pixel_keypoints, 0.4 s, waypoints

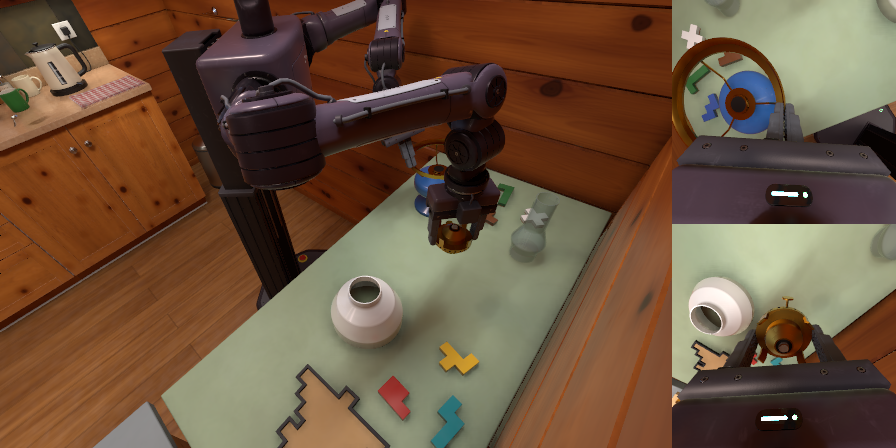R 232 22 637, 11 69 71, 99 -13 -3, 71. L 210 -173 904, 38 83 41, -91 41 2, 2. Base. Camera 1501, -11 -69 -71

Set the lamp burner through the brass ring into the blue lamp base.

R626446500594519500636511500 L560346500563414501584400500 B500500500
